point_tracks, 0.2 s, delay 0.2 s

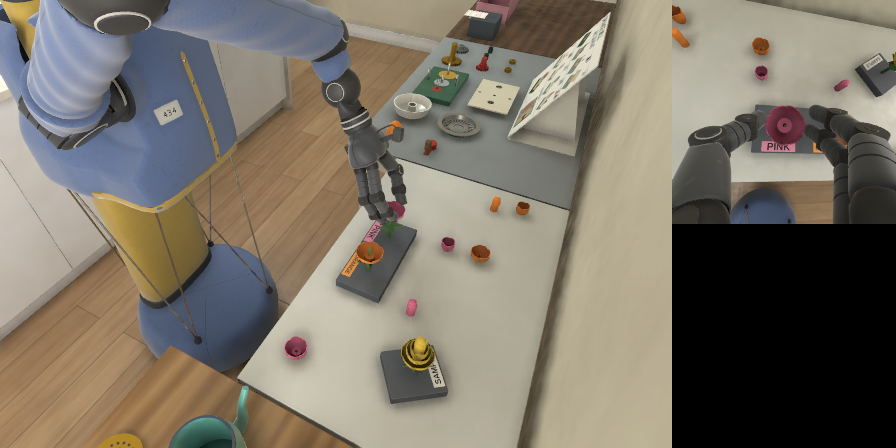R 123 -43 937, 43 84 34, -48 53 -70, 53, tips 0 -35 180, 15 41 178, -15 39 182. Base. Camera 749, 0 -71 -70
0: (369.7, 152.9, 0.896)
1: (398.7, 194.6, 0.962)
2: (385.4, 211.6, 0.911)
3: (0.000, -0.035, 0.180)
4: (0.015, 0.041, 0.178)
5: (-0.015, 0.039, 0.182)
base: (0.000, 0.000, 0.000)

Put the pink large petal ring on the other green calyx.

0: (369.1, 162.0, 0.912)
1: (397.3, 202.7, 0.977)
2: (385.0, 219.1, 0.929)
3: (0.000, -0.033, 0.179)
5: (-0.015, 0.036, 0.181)
